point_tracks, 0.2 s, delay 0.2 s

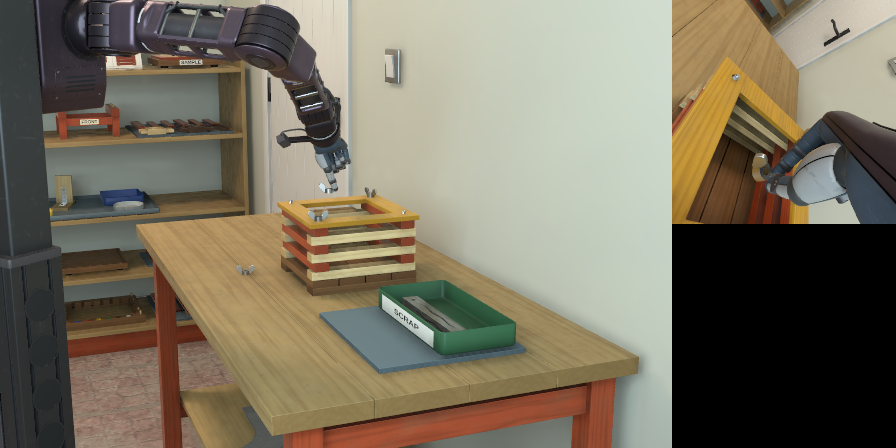R -4 -80 1837, 28 92 26, -2 -27 96, 0, tips 13 34 105, 14 46 106, 5 37 56, -8 34 50, -18 34 46. Base. Camera 544, -1 -97 -23
0: (316.2, 127.2, 1.805)
1: (333.3, 184.7, 1.827)
2: (333.2, 182.5, 1.846)
3: (0.013, 0.034, 0.105)
4: (0.014, 0.046, 0.106)
5: (0.005, 0.037, 0.056)
6: (-0.008, 0.034, 0.050)
7: (-0.018, 0.034, 0.046)
base: (0.000, 0.000, 0.000)

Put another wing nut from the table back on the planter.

0: (361.8, 127.2, 1.797)
1: (378.2, 184.6, 1.822)
2: (377.1, 182.2, 1.841)
3: (0.014, 0.040, 0.103)
4: (0.015, 0.039, 0.104)
